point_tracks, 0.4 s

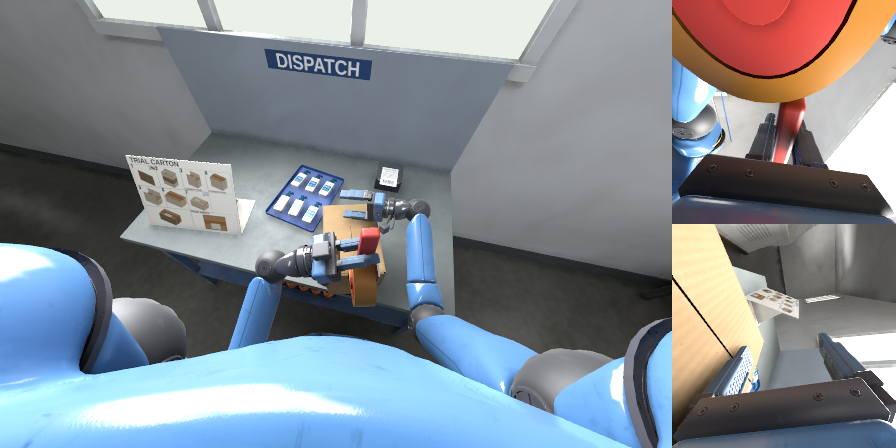R 32 -63 734, -97 -11 22, -13 -54 -83, 93. L 74 54 455, 96 -18 -20, -5 -85 53, 26. Base. Camera 847, 0 -54 -84
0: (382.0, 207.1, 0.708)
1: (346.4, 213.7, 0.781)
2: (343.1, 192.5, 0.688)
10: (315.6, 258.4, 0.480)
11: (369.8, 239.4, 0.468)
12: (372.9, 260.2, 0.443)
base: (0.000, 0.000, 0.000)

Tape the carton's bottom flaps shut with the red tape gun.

0: (381.8, 207.6, 0.711)
1: (346.3, 214.5, 0.785)
2: (343.0, 193.0, 0.691)
10: (315.3, 230.7, 0.514)
11: (366.2, 216.1, 0.499)
12: (367.5, 223.1, 0.487)
